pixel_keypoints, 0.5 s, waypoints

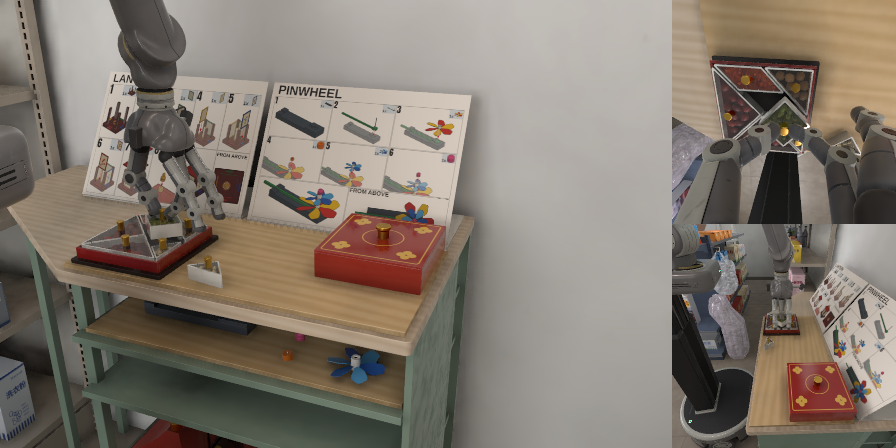R -305 -33 1086, -5 92 39, 93 19 -31, 9, tips 0 -17 176, 30 95 176, 0 15 178, -30 94 176. Camera 480, 0 -93 -37

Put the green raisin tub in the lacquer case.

R320381507322479504331481506t500507497i500500500m500489496r500501500
